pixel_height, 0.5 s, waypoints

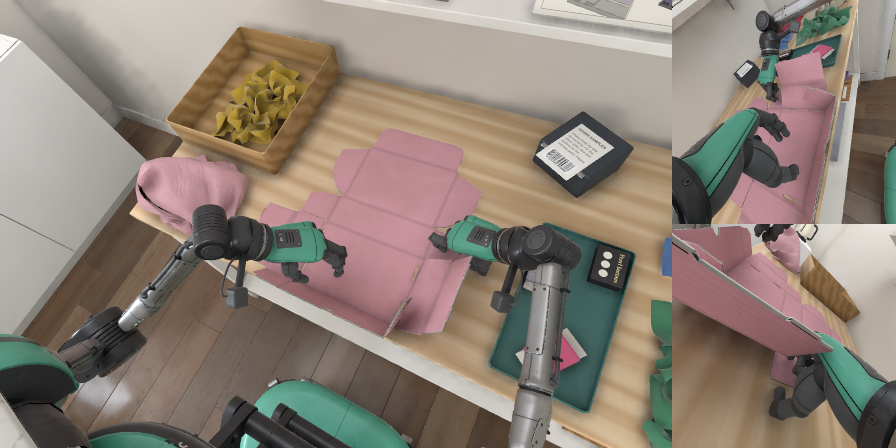R 90 768 292, -10 99 7, -80 -13 58, 29, tips 16 17 107, 16 78 107, 6 44 74, -10 40 66, -21 39 59. L -161 668 245, 6 100 -8, -97 4 -24, 45, tips 15 -17 124, 24 -77 125, 7 -77 125, -10 -40 66, -22 -39 59. Base. Camera 776, -17 88 45, 98 19 0

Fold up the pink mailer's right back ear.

R456258007500500500501t500500500i500500500m500500500r500500500l500500500 L321263099509552503507t500504500i500496500m500496500r500500500l500500500 B500500500
